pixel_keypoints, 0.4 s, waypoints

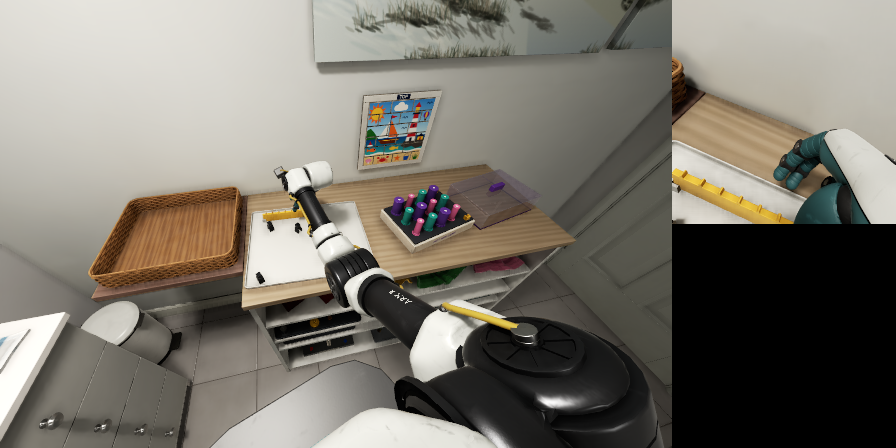R -148 -76 847, -34 69 64, -17 -71 68, 43, tips 15 18 124, 24 76 125, 6 76 125, -10 40 66, -21 39 60. Base. Head -29 46. Camera 640, 1 -69 -73

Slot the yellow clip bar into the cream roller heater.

R466427501458475506458461497t500506500i500494500m500494500r500500499l500500500 B500500500
